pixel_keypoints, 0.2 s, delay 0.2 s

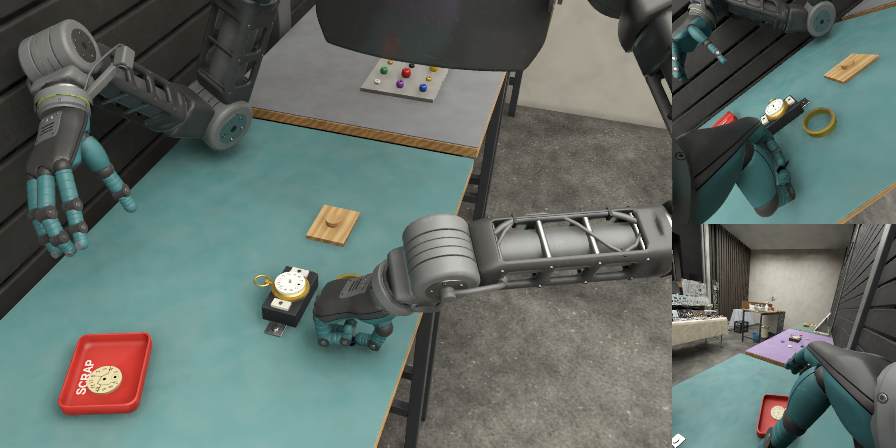R -271 -3 788, 41 87 26, -22 37 -90, 96, tips 15 -12 123, 21 106 124, 4 106 125, -13 107 122. L 18 153 864, 1 78 63, 92 24 -30, 1, tips 18 -34 106, 19 -57 107, 6 -44 71, -10 -40 62. Base. Camera 660, 0 -78 -63

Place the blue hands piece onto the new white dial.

R215355500t500500500 L510541478516650481503645479t501492496i502508496m500500496r500499496 B500500500
